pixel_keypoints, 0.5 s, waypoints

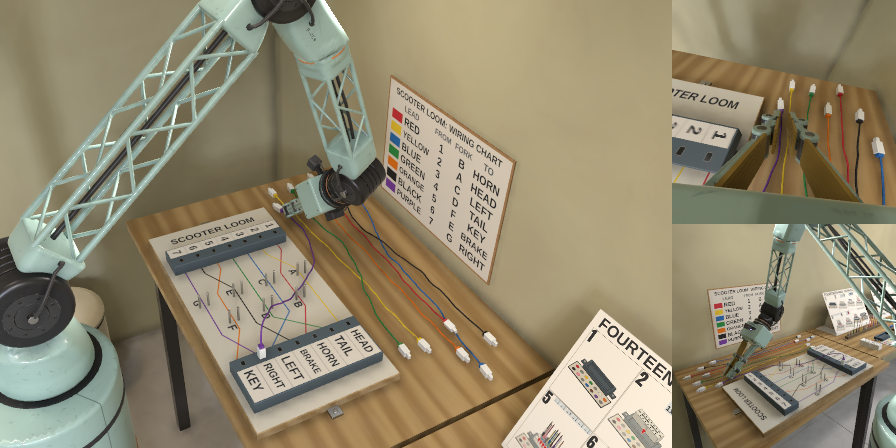R -105 -39 1721, -45 16 88, 82 -31 48, 14. Camera 1029, 4 -80 -59

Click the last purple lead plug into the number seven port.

R467426502441453500458445503
